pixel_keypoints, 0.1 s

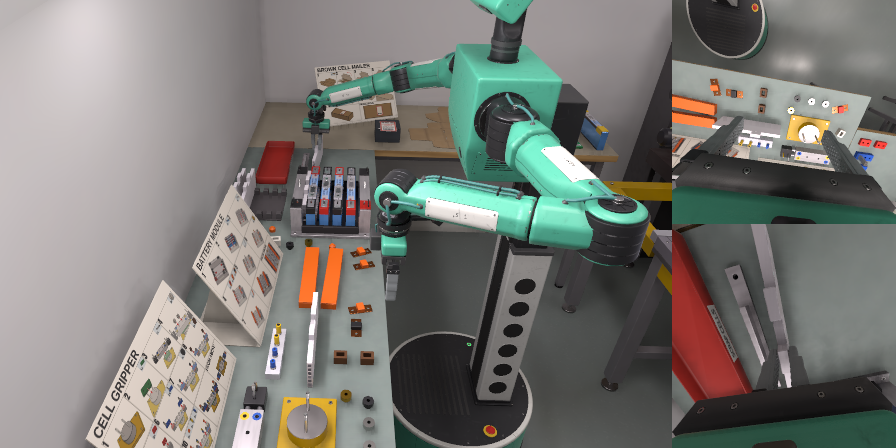R -82 -331 2230, -1 83 56, 99 7 -9, 15. L 114 112 1115, -1 83 55, -3 55 -83, 110. Base. Camera 1056, 1 -84 -55

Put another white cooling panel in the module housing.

R480344500478383500482384500 L556507500 B500500500
